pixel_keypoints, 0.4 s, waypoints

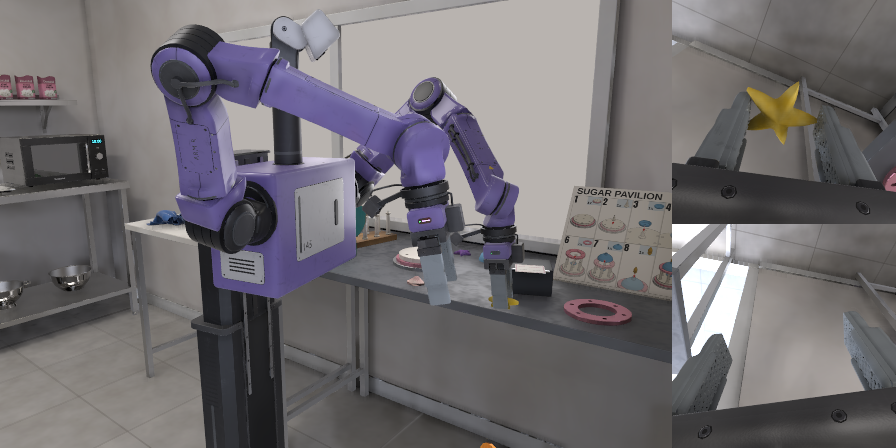R 160 89 783, 22 97 14, 30 -21 93, 94. L 346 153 1091, 11 98 16, 44 -20 87, 53. Base. Camera 505, -2 -98 -21

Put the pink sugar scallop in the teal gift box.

R590471501601606501609571500 L661524500667600498662616503 B379498523
